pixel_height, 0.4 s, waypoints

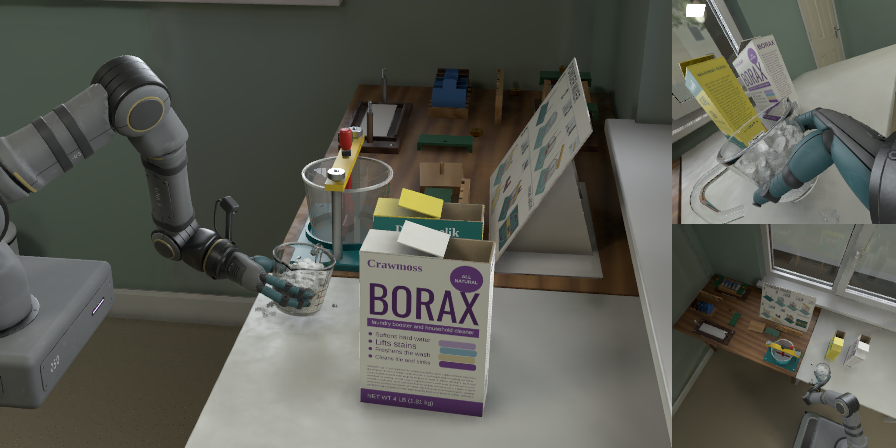R -66 754 1401, 92 34 18, 19 0 -98, 81, tips 9 -11 102, 18 86 105, 2 81 106. Base. Camera 821, -1 42 91, 100 1 0

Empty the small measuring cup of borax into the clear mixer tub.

R299282068500500500485t504544502i499470501m501477496 B500500500
